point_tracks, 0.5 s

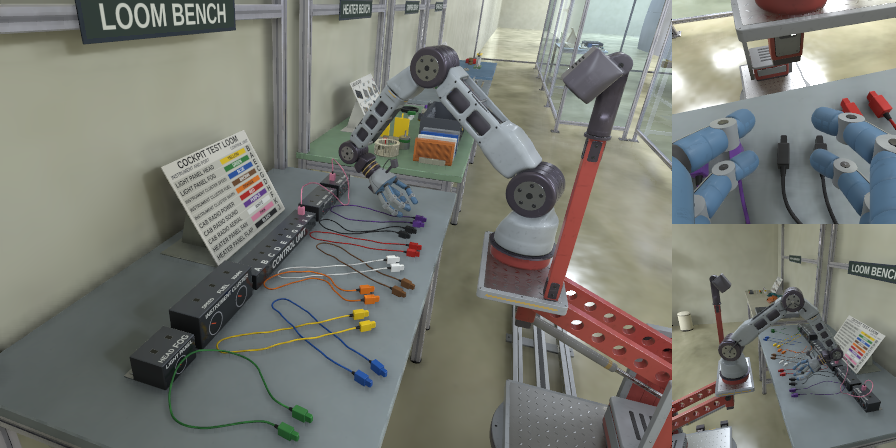R 224 -54 1486, 66 73 -14, -54 34 -77, 42, tips 18 -29 147, 18 29 146, -18 29 146, -18 -29 147. Base. Camera 679, 4 -90 -44
0: (379.9, 178.7, 1.503)
1: (409.5, 202.9, 1.510)
2: (401.2, 209.1, 1.463)
3: (0.018, -0.029, 0.147)
4: (0.018, 0.029, 0.146)
5: (-0.018, 0.029, 0.146)
6: (-0.018, -0.029, 0.147)
base: (0.000, 0.000, 0.000)

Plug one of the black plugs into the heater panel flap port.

0: (379.9, 183.3, 1.512)
1: (408.8, 207.8, 1.515)
2: (401.5, 213.3, 1.474)
3: (0.018, -0.023, 0.147)
4: (0.018, 0.024, 0.146)
5: (-0.018, 0.024, 0.146)
6: (-0.018, -0.024, 0.147)
